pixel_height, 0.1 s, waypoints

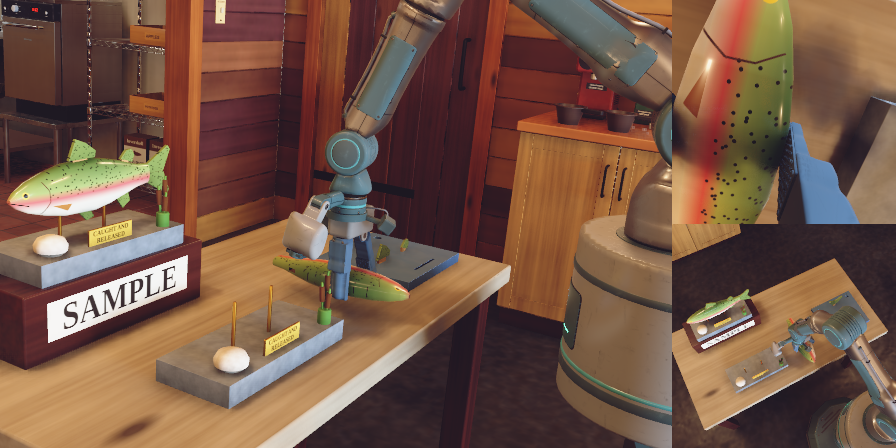R 46 500 1335, 0 100 0, -52 0 -85, 81. Base. Camera 547, 2 27 96, 100 -8 0

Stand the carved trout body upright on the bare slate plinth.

R340287053500500499490 B500499500
